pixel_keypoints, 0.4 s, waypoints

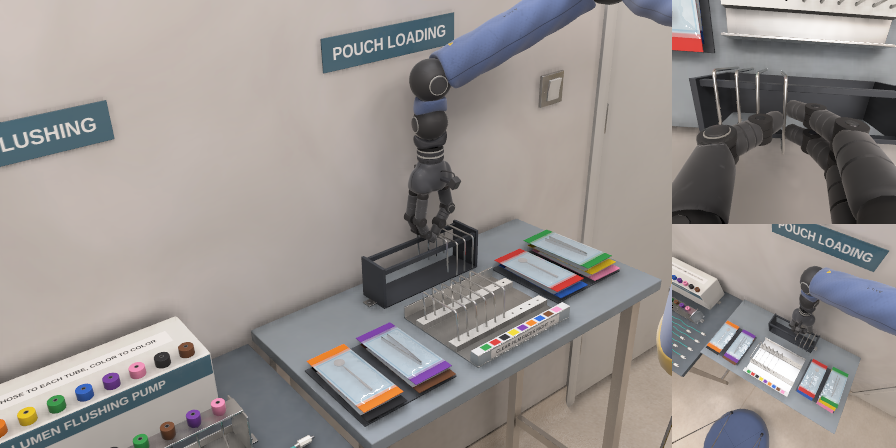R 223 15 1615, 7 90 43, -82 30 -48, 0, tips 0 -11 176, 15 10 178, -15 11 178. Base. Camera 859, -6 -90 -44

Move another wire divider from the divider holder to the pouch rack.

R598388469601460470594463470t500508496i500493497m500493497 B500500500
